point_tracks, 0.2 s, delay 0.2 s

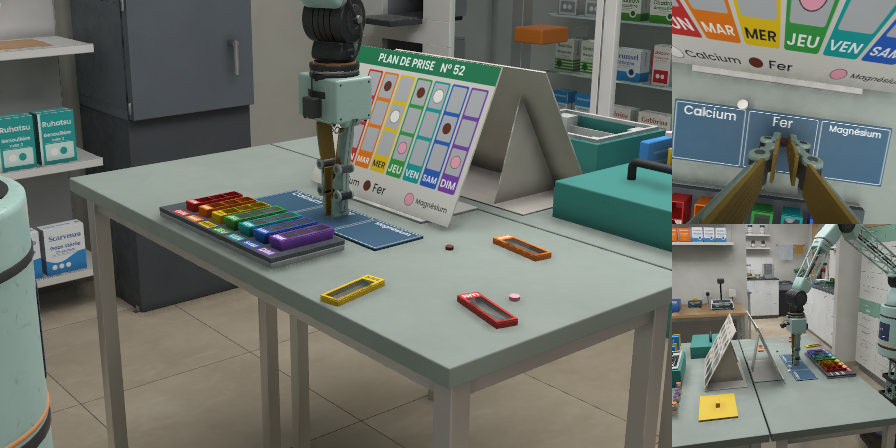R -1 -38 1839, 1 95 31, 60 24 -76, 14. Base. Camera 546, -1 -95 -30
0: (334.0, 139.3, 1.802)
1: (329.2, 200.6, 1.852)
2: (340.0, 204.7, 1.826)
base: (0.000, 0.000, 0.000)

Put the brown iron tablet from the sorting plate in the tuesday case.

0: (325.5, 120.7, 1.793)
1: (321.0, 182.9, 1.842)
2: (331.6, 186.6, 1.817)
